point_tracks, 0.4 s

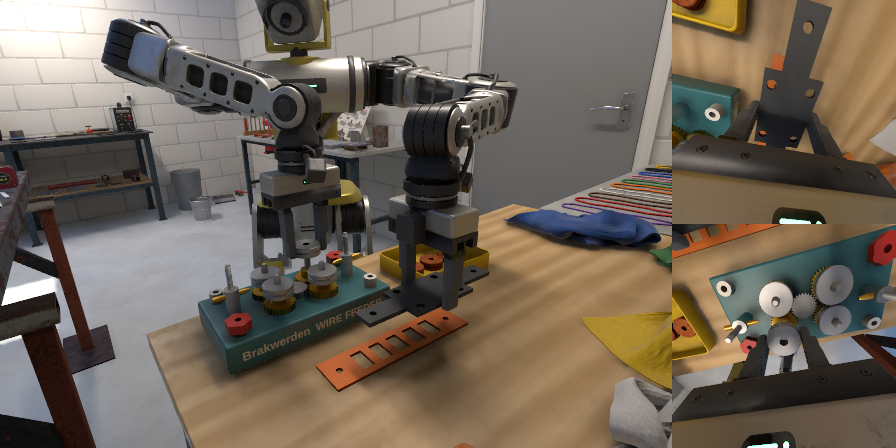R -47 34 590, 5 95 32, -84 22 -50, 43. L 125 88 512, 4 95 32, 55 25 -80, 65. Base. Camera 327, -5 -95 -32
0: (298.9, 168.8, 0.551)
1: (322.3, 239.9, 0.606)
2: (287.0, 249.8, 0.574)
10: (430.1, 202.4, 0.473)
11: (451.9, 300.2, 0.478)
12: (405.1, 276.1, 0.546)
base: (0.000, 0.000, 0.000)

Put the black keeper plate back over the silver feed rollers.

0: (300.3, 186.3, 0.560)
1: (320.7, 255.7, 0.611)
2: (291.4, 264.6, 0.585)
10: (456.5, 166.4, 0.477)
11: (474.4, 262.5, 0.486)
12: (430.7, 245.3, 0.546)
